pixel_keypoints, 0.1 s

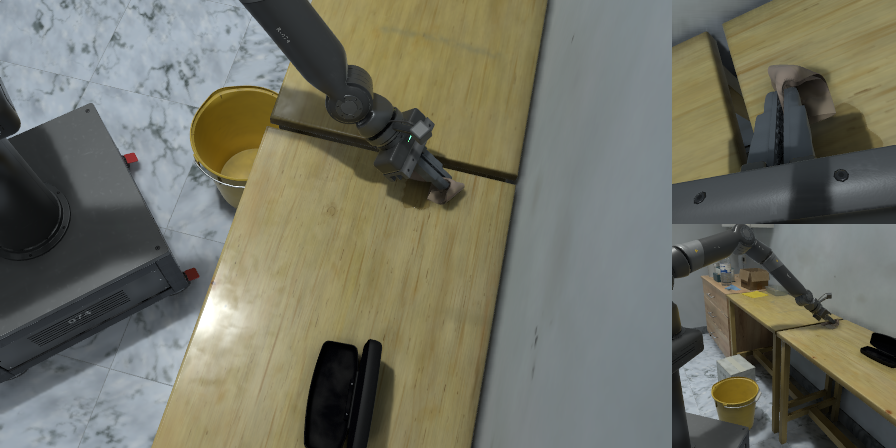R 178 -75 1123, 70 56 44, -42 83 -38, 3. Camera 1700, 2 -41 -91

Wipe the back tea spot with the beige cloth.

R559378496607437495603451496
